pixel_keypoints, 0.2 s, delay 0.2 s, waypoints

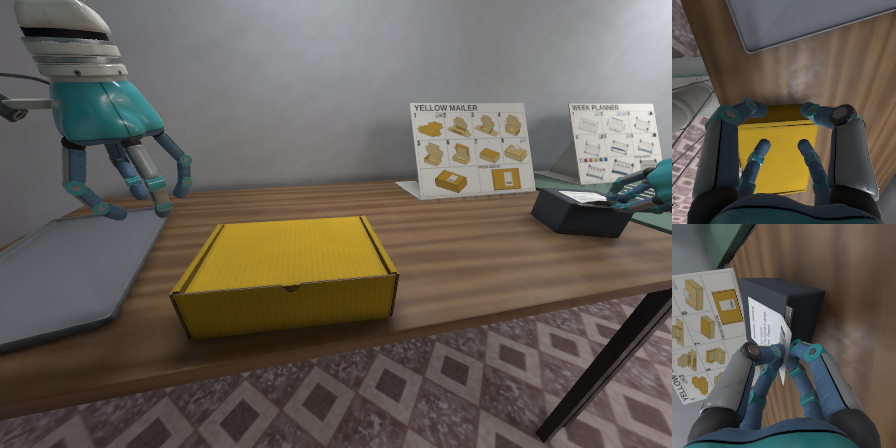R 555 -43 454, 5 26 96, -73 67 -15, 0, tips 0 -6 121, 7 0 122, 0 6 122, -9 0 122. L -231 -31 288, -1 82 57, -80 -35 49, 52, tips 0 33 123, 33 0 123, 0 -32 123, -33 0 123. Base. Head -11 27. Camera 1037, 0 -89 -45

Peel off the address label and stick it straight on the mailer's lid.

R869410484787453488782463487t500513491i477500484m500478484r522500485 L257294494t500500500i501500500m500500500r500500500 B500500501
